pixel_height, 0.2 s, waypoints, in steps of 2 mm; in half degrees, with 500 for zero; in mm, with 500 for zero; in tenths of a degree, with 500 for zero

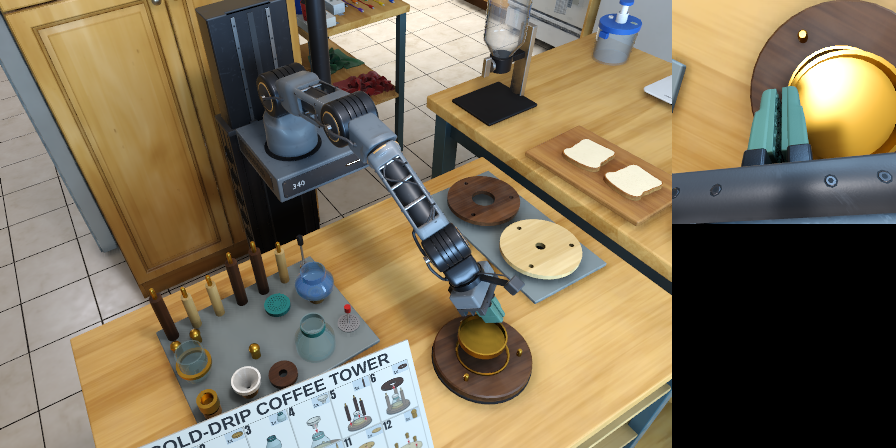R 254 882 644, 52 83 -22, -46 5 -89, 3. Base. Camera 1837, -5 69 72, 100 7 0

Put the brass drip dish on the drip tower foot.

R495320471500508500497 B500500500
